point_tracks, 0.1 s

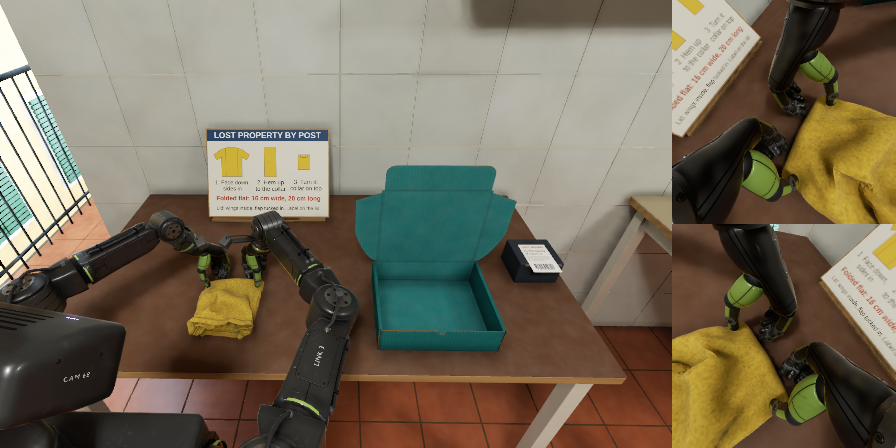R -233 155 1046, 0 93 37, -52 -32 79, 36, tips 15 21 124, 21 72 125, 4 73 125, -12 73 122, -27 75 109. L -342 156 1044, 1 93 38, -55 32 -77, 36, tips 15 -21 124, 21 -73 125, 4 -73 125, -13 -73 122, -27 -75 109. Base. Camera 1572, -1 -80 -60
0: (249.1, 239.1, 1.001)
1: (256.2, 282.2, 1.023)
2: (249.5, 273.5, 1.068)
3: (0.015, 0.021, 0.124)
4: (0.021, 0.072, 0.125)
5: (0.004, 0.073, 0.125)
6: (-0.012, 0.073, 0.122)
7: (-0.027, 0.075, 0.109)
10: (208.6, 239.6, 0.999)
11: (206.2, 282.6, 1.023)
12: (222.1, 274.0, 1.066)
13: (0.015, -0.021, 0.124)
14: (0.021, -0.073, 0.125)
15: (0.004, -0.073, 0.125)
16: (-0.013, -0.073, 0.122)
17: (-0.027, -0.075, 0.109)
base: (0.000, 0.000, 0.000)

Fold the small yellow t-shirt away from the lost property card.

0: (249.1, 239.9, 1.002)
1: (256.2, 282.9, 1.024)
2: (249.5, 274.3, 1.069)
10: (208.7, 240.5, 1.000)
11: (206.2, 283.3, 1.024)
12: (222.1, 274.7, 1.067)
